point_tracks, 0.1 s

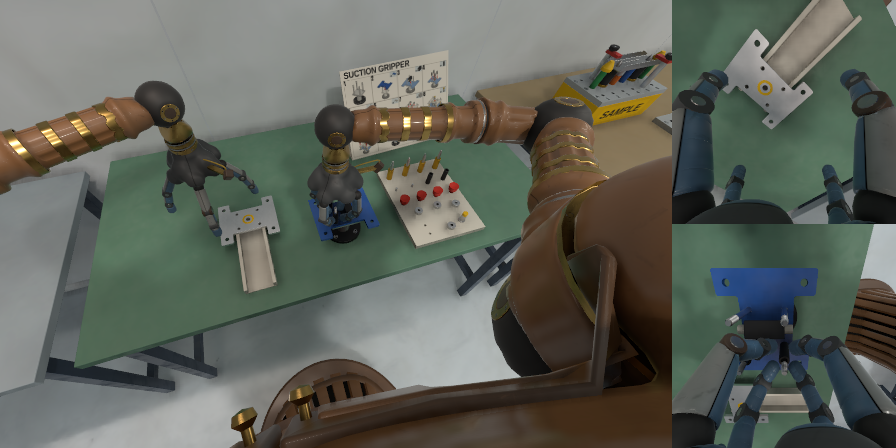R -1 -31 785, 0 55 83, -47 74 -49, 31, tips 0 -27 179, 23 0 179, 0 23 179, -23 0 178. L -334 -71 776, 0 55 83, 30 79 -53, 195, tips 0 110 179, 110 0 179, 0 -110 179, -110 0 179. Camera 769, 0 -55 -83
0: (334.5, 182.5, 0.685)
1: (338.7, 205.2, 0.797)
2: (330.2, 218.3, 0.772)
3: (0.000, -0.027, 0.179)
4: (0.023, 0.000, 0.179)
5: (0.000, 0.023, 0.179)
6: (-0.023, 0.000, 0.178)
10: (194.6, 165.2, 0.676)
11: (215.7, 228.8, 0.719)
12: (210.0, 169.6, 0.832)
13: (0.000, 0.110, 0.179)
14: (0.110, 0.000, 0.179)
15: (0.000, -0.110, 0.179)
16: (-0.110, 0.000, 0.179)

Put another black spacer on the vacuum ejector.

0: (334.6, 180.3, 0.678)
1: (338.7, 203.7, 0.790)
2: (330.3, 216.7, 0.766)
3: (0.000, -0.025, 0.179)
4: (0.024, 0.000, 0.179)
5: (0.000, 0.023, 0.178)
10: (194.7, 165.2, 0.676)
11: (215.8, 228.7, 0.719)
12: (210.1, 169.5, 0.833)
14: (0.109, 0.001, 0.179)
16: (-0.109, 0.000, 0.179)
